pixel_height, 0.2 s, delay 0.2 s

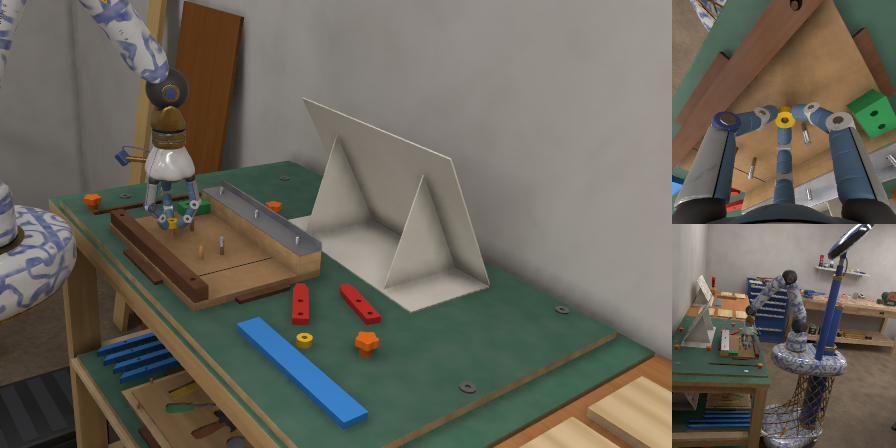R -274 531 1206, 1 100 1, 60 -1 80, 18, tips 0 -16 146, 15 9 146, -14 9 146. Base. Camera 593, 3 39 92, 100 -8 0

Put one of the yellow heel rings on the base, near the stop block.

R171224051500500500485t500506497i489494495m511495495
